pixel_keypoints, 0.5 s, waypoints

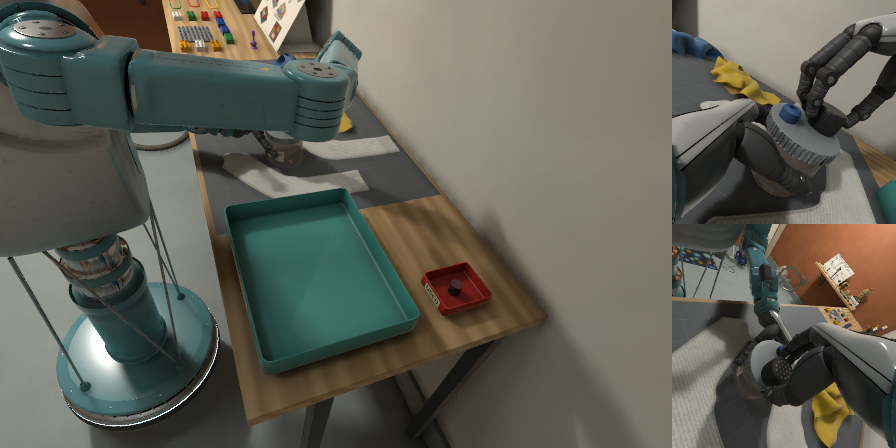R -104 -248 918, -12 71 70, -76 -51 39, 49, tips 15 15 124, 22 79 126, 4 79 125. L -134 -209 982, 77 64 1, -47 58 -66, 86, tips 16 6 124, 22 -94 125, 5 -95 125. Base. Camera 600, 11 -70 -70

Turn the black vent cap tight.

R459277501472348526441349476t500499500i500500500m500500500 L414337502439393507457369497t497467502i499527499m500515499 B500500500
